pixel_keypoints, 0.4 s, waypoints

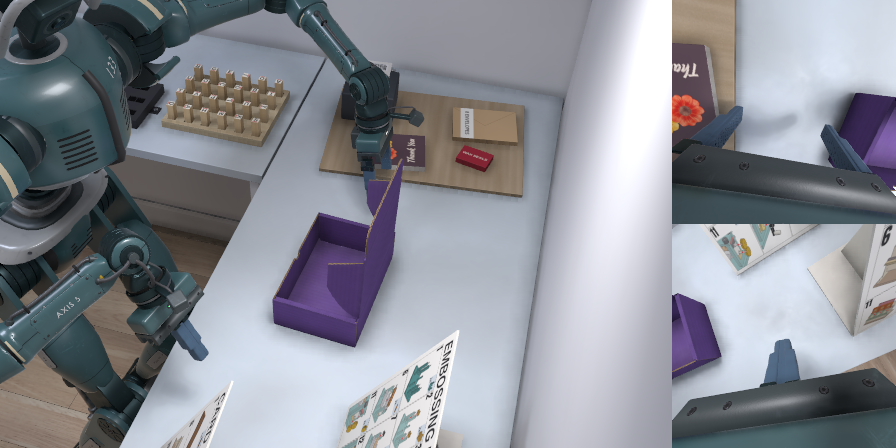R -217 200 1268, 43 77 47, -51 64 -58, 0. L 89 -93 1649, 12 81 57, -28 58 -76, 110. Base. Camera 1170, 2 -71 -71

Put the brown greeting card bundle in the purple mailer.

R322606500367679501358696499 L536354500 B503504507
